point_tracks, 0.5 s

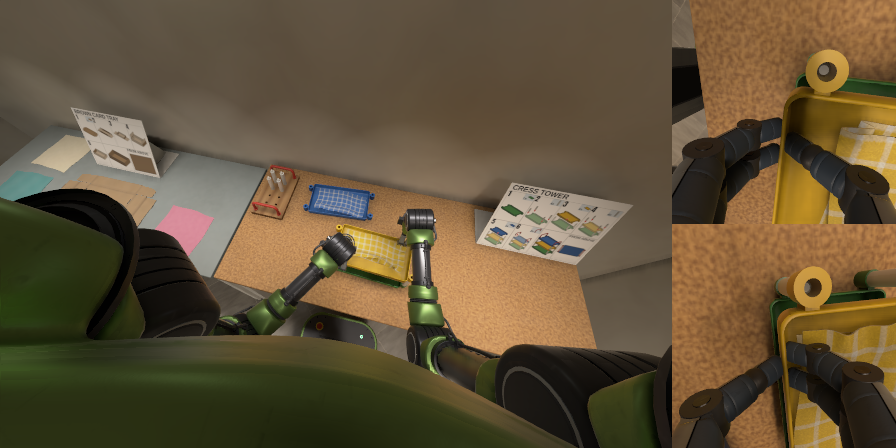R 269 65 903, -2 58 81, -28 77 -56, 0, tips 0 -7 145, 12 7 146, -12 7 146. L 26 148 858, -2 59 81, 29 -77 57, 0, tips 0 7 145, 12 -7 146, -12 -7 146. Base. Camera 961, 0 -46 -89
0: (410.3, 221.6, 0.805)
1: (402.0, 237.2, 0.908)
2: (401.4, 241.2, 0.897)
3: (0.000, -0.007, 0.145)
4: (0.012, 0.007, 0.146)
5: (-0.012, 0.007, 0.146)
10: (343.2, 245.9, 0.761)
11: (342.5, 259.4, 0.864)
12: (341.0, 264.0, 0.852)
13: (0.000, 0.007, 0.145)
14: (0.012, -0.007, 0.146)
15: (-0.012, -0.007, 0.146)
base: (0.000, 0.000, 0.000)

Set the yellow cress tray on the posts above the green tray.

0: (410.1, 222.1, 0.809)
1: (401.8, 237.5, 0.912)
2: (401.2, 241.6, 0.900)
3: (0.000, -0.004, 0.143)
4: (0.012, 0.003, 0.144)
5: (-0.012, 0.002, 0.144)
10: (343.0, 246.3, 0.764)
11: (342.2, 259.8, 0.867)
12: (340.8, 264.3, 0.855)
13: (0.000, 0.004, 0.143)
14: (0.012, -0.003, 0.144)
15: (-0.012, -0.003, 0.144)
